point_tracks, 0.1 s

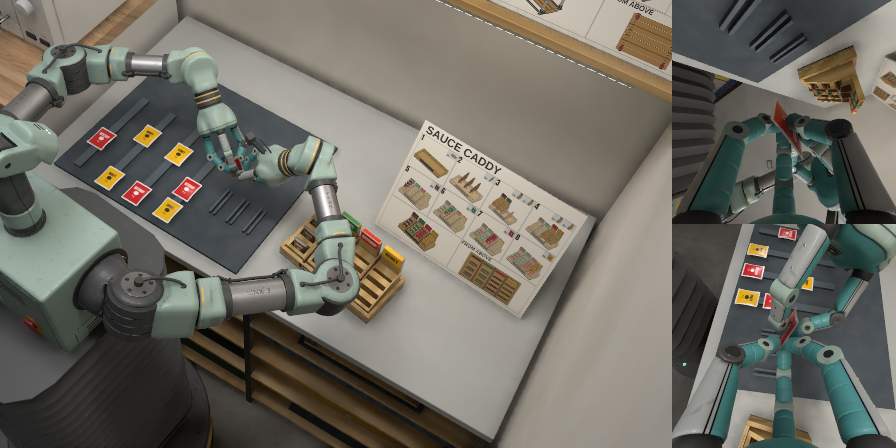R -204 -119 1723, -68 6 73, 66 -38 65, 4, tips 0 -13 147, 8 4 147, -7 4 147. L -237 -129 1739, 31 92 23, 71 -39 59, 0, tips 0 11 145, 5 -3 143, -5 -3 143. Base. Camera 1575, 9 -54 -84
0: (278.3, 164.3, 1.635)
1: (241.6, 172.4, 1.715)
2: (249.3, 168.9, 1.731)
3: (0.000, -0.013, 0.147)
4: (0.008, 0.004, 0.147)
5: (-0.007, 0.004, 0.147)
10: (214.0, 117.2, 1.711)
11: (235.5, 165.4, 1.745)
12: (228.6, 168.4, 1.733)
13: (0.000, 0.011, 0.145)
14: (0.005, -0.003, 0.143)
15: (-0.005, -0.003, 0.143)
base: (0.000, 0.000, 0.000)

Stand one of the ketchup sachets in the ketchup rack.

0: (278.2, 164.4, 1.635)
1: (242.1, 172.2, 1.716)
2: (248.5, 169.2, 1.729)
3: (0.000, -0.001, 0.141)
4: (-0.007, -0.004, 0.138)
5: (0.006, -0.003, 0.138)
10: (214.2, 117.2, 1.711)
11: (237.7, 164.6, 1.749)
12: (226.5, 169.4, 1.730)
13: (0.000, -0.007, 0.133)
14: (-0.015, 0.008, 0.127)
15: (0.015, 0.009, 0.127)
